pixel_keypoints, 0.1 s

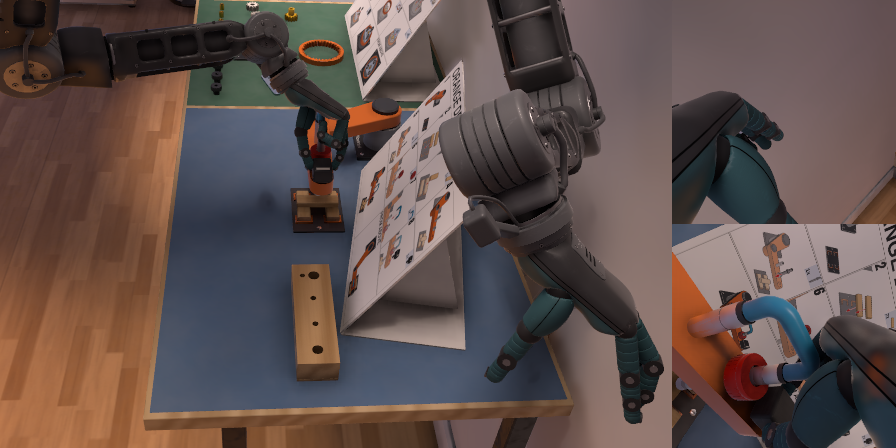R -22 -103 1235, -4 98 17, 99 2 13, 15, tips 15 25 124, 15 66 125, 7 45 63, -11 43 55. L 198 142 643, -14 90 42, -96 -23 18, 96, tips 15 12 123, 21 -106 124, 4 -106 125, -13 -107 122. Camera 1628, 7 -76 -65

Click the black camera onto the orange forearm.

R489300502481408502492409501t502521494i503480493m500500500r500500500 L765562500
